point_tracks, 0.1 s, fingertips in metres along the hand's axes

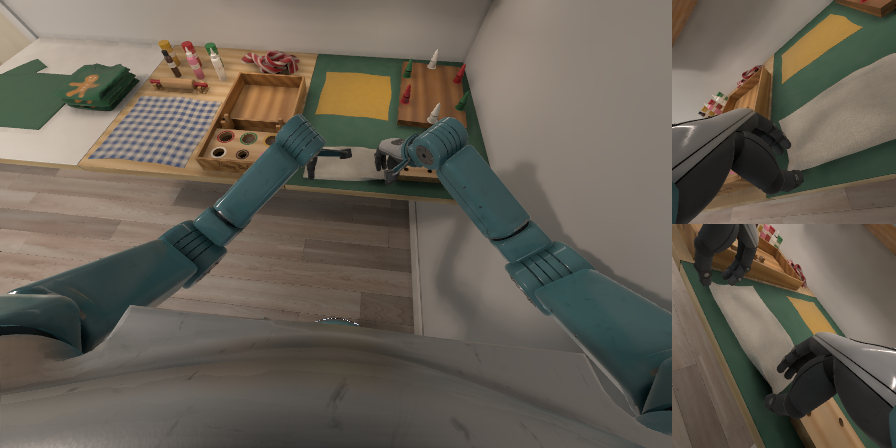R 133 -137 610, 0 45 89, -32 -85 42, 36, tips 15 21 124, 21 72 125, 4 72 125. L -74 -153 618, 0 45 90, 25 87 -43, 36, tips 15 -21 124, 21 -72 125, 4 -72 125. Base. Camera 514, 0 -45 -89
0: (394.3, 137.9, 0.503)
1: (388.2, 180.4, 0.598)
2: (379.7, 165.0, 0.622)
3 thumb: (0.015, 0.021, 0.124)
4 index: (0.021, 0.072, 0.125)
5 middle: (0.004, 0.072, 0.125)
10: (302.6, 132.5, 0.511)
11: (310.2, 175.4, 0.606)
12: (306.1, 160.0, 0.630)
13 thumb: (0.015, -0.021, 0.124)
14 index: (0.021, -0.072, 0.125)
15 middle: (0.004, -0.072, 0.125)
base: (0.000, 0.000, 0.000)

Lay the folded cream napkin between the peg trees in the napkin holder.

0: (392.8, 142.3, 0.516)
1: (387.2, 183.1, 0.611)
2: (378.5, 168.1, 0.635)
10: (303.6, 138.8, 0.520)
11: (311.4, 180.1, 0.615)
12: (306.5, 164.9, 0.639)
15 middle: (0.004, -0.073, 0.126)
